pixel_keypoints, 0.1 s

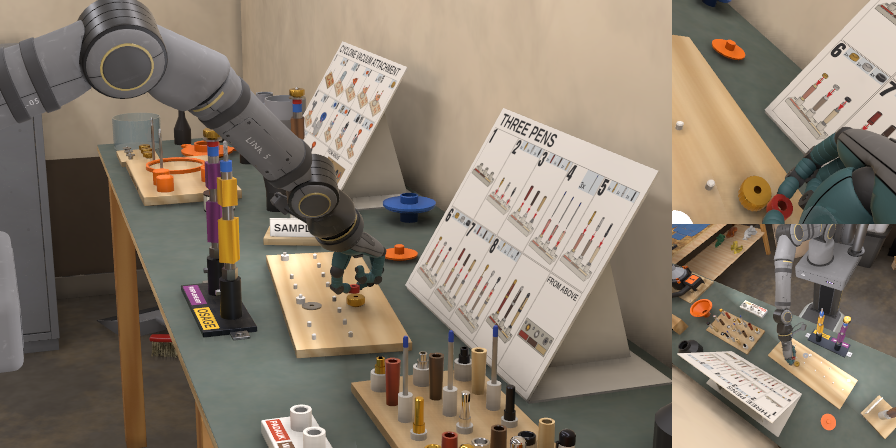R 26 94 1543, -13 87 47, 83 -16 54, 5, tips 15 25 91, 15 49 92, 6 37 58. Base. Camera 1339, -1 -96 -28

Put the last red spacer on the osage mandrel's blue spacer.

R507426490489546490501541489t500501500i500497499m500500500 B500500500
